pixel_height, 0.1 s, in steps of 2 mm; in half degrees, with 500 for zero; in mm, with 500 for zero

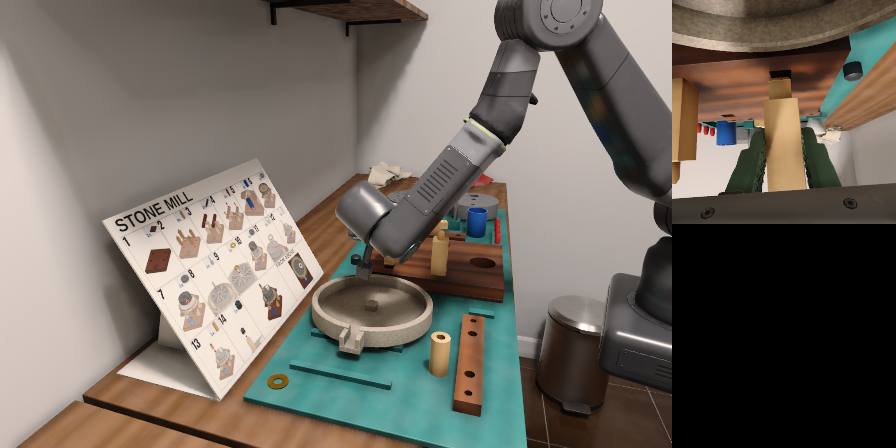R 103 342 822, 27 54 79, -95 0 32, 29. Camera 1258, -1 35 94, 100 2 0

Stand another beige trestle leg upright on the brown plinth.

R388239456500500500471
